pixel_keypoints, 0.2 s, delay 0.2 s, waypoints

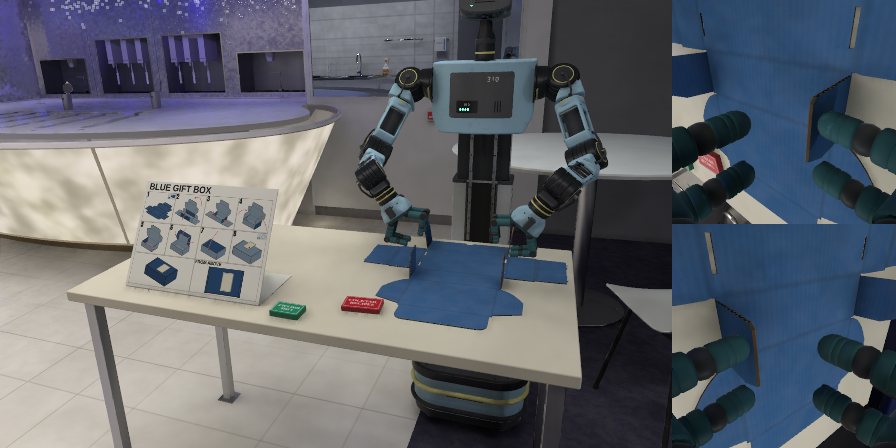R 224 45 1464, 58 81 3, 72 -50 -48, 37, tips 19 -27 111, 19 27 111, -19 26 111, -19 -27 111. L 429 64 1386, -53 71 46, 77 63 -10, 36, tips 19 26 111, 19 -26 110, -19 -26 110, -19 26 111. Base. Camera 612, -4 -95 -32

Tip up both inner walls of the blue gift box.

R526469566541527568557511566t500499501i500500500m500499500r500499501 L739494519716554518696531519t500501500i500499500m500499500r500501501 B500501500
